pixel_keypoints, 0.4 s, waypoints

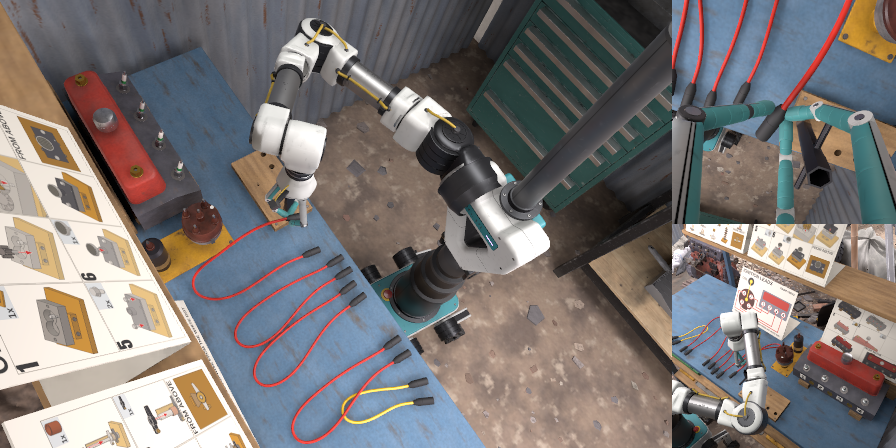R -113 -19 1159, -19 45 87, -44 -83 33, 8, tips 0 -17 198, 4 4 196, -6 6 197. Camera 1218, 13 -38 -91

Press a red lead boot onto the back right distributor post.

R458418450439476435433456437t501525490i485482490m510482493
